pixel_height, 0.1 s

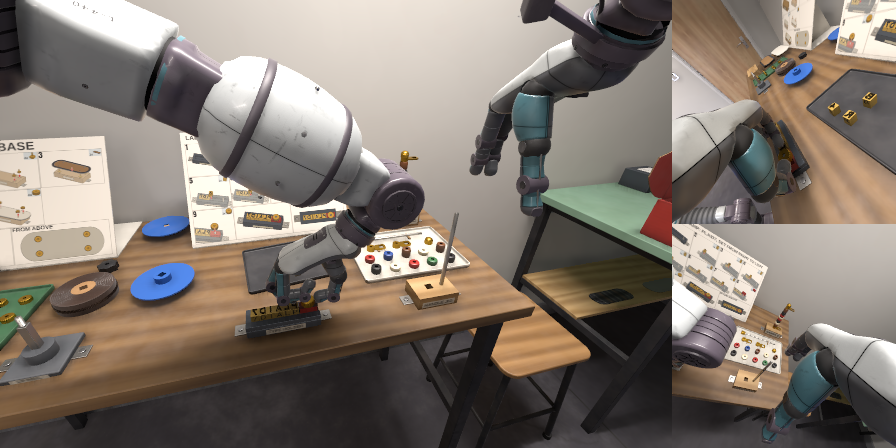R 231 141 386, 0 100 0, 3 0 100, 119, tips 21 -14 152, 30 130 154, 6 130 155. L -53 381 399, -5 100 -2, 99 5 13, 13, tips 24 -35 133, 26 -82 135, 9 -54 93. Camera 424, 0 48 88, 100 0 0

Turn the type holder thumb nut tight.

R503179283 L305302044500501500496t500496500i500504500m500500500
